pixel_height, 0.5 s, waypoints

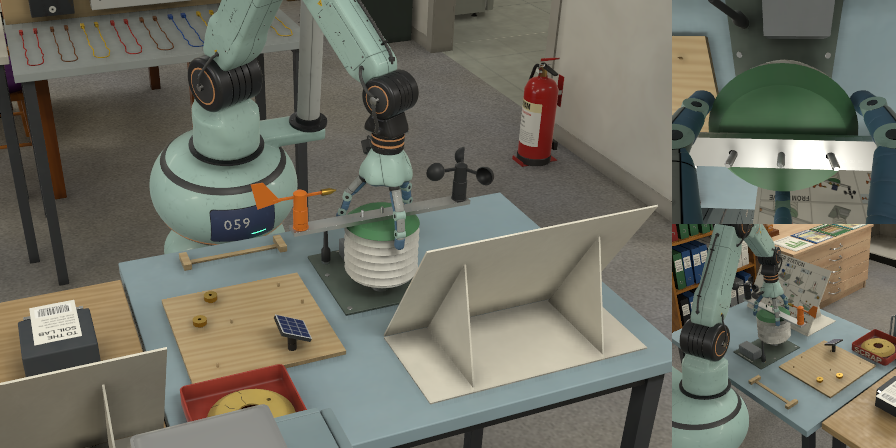R 85 828 1475, -3 100 0, 99 3 -16, 140, tips 0 -80 147, 68 37 147, -67 37 147. Base. Camera 979, 0 49 87, 100 0 0

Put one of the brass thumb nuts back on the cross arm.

R382214166500500500502t500499500i502502500m498503500 B500500500
